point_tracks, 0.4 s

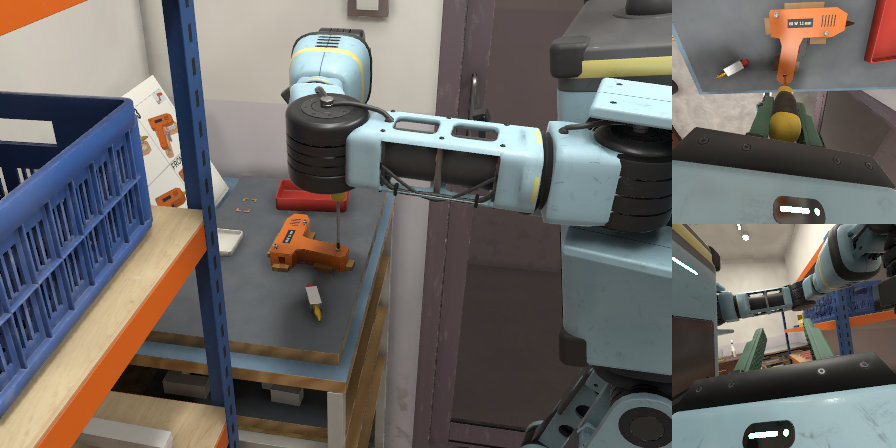R 193 -109 1076, -43 -4 -90, -87 -27 42, 52. L 7 -86 1164, 0 87 50, 44 -45 78, 29. Base. Camera 1571, 0 -87 -49
0: (476.7, 163.1, 1.185)
1: (480.3, 159.0, 1.061)
2: (437.1, 148.7, 1.091)
10: (339.5, 104.6, 1.104)
11: (345.3, 166.6, 1.183)
12: (332.7, 177.8, 1.145)
base: (0.000, 0.000, 0.000)

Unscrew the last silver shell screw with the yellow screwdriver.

0: (476.6, 163.2, 1.185)
1: (480.1, 159.1, 1.061)
2: (436.9, 148.7, 1.092)
10: (340.4, 104.6, 1.110)
11: (337.1, 169.9, 1.176)
12: (342.6, 174.3, 1.161)
